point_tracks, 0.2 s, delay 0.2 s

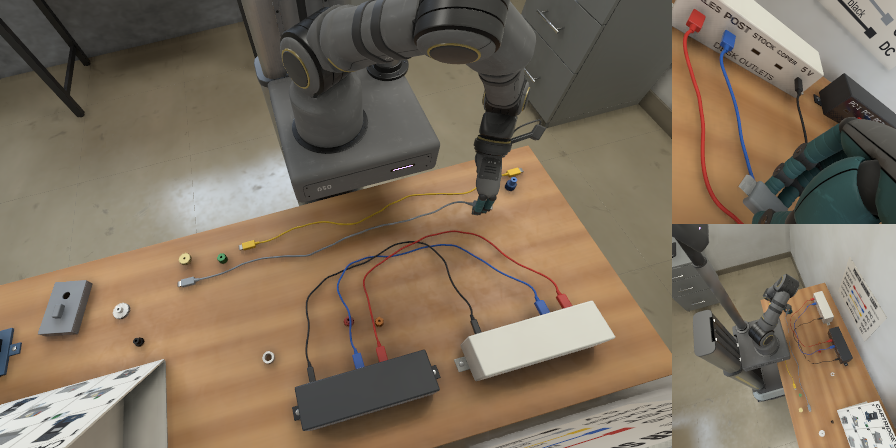R 299 -41 770, 9 48 87, -27 85 -44, 12, tips 13 26 105, 18 50 106, 4 51 105. Base. Camera 769, -8 -48 -87
0: (496.4, 167.6, 0.665)
1: (480.3, 196.8, 0.777)
2: (478.8, 209.5, 0.763)
3: (0.013, 0.026, 0.105)
4: (0.018, 0.050, 0.106)
5: (0.004, 0.051, 0.105)
base: (0.000, 0.000, 0.000)

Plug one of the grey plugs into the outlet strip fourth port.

0: (497.3, 188.5, 0.628)
1: (481.4, 219.2, 0.736)
2: (477.1, 226.8, 0.729)
3: (0.014, 0.046, 0.098)
4: (0.017, 0.037, 0.101)
5: (0.004, 0.045, 0.103)
